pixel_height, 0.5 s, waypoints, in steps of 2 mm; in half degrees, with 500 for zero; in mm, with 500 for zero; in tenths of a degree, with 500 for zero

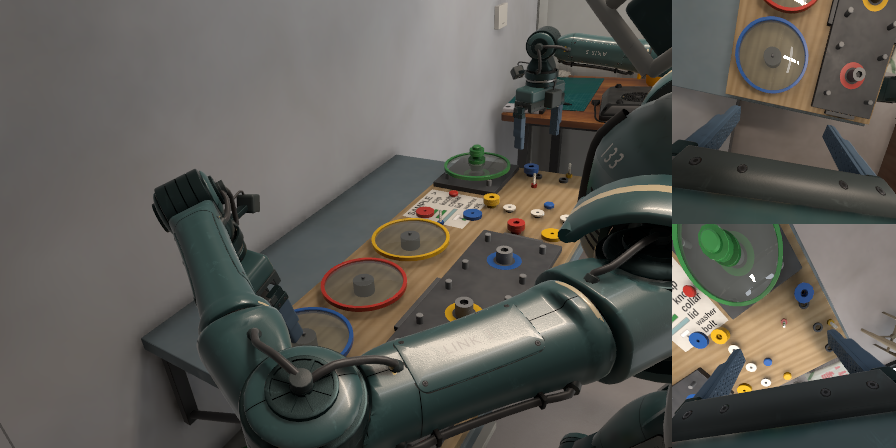R 410 481 1199, -1 100 0, 84 1 55, 110. L -156 447 579, 17 96 22, 81 0 -59, 110. Base. Camera 1478, -6 48 88, 99 12 0

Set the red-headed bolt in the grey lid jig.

R536144488501500499462 B500500500
